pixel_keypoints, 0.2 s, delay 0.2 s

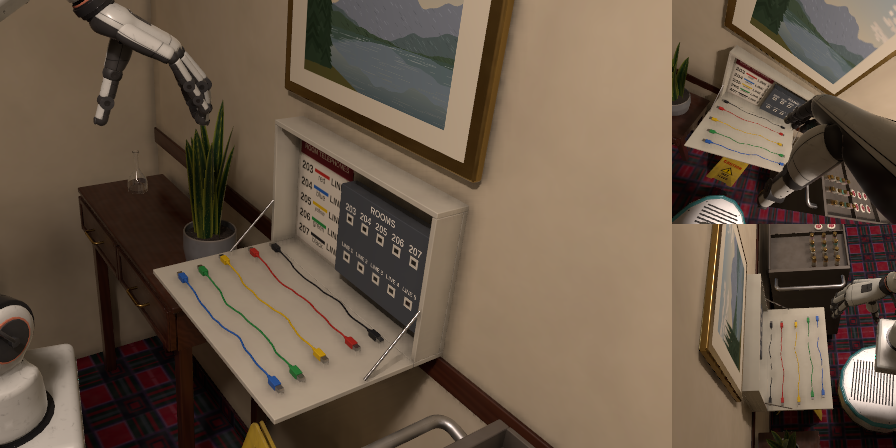R -321 -192 1147, -8 89 44, 92 -11 38, 136, tips 21 -16 175, 30 148 177, 6 149 178, -18 150 173, -40 147 146. Base. Camera 821, 7 -89 -44

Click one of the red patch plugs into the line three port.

R312230500269337500360331499t500500500 B511428441
